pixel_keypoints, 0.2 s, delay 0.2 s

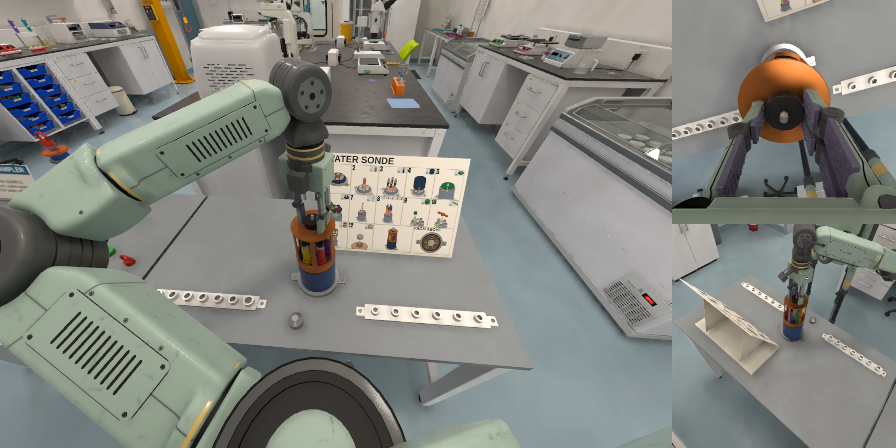R -52 -13 486, -1 71 70, 93 26 -25, 39. Base. Camera 581, 0 -71 -71

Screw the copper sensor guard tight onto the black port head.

R471417501474485501477494502 B500500500
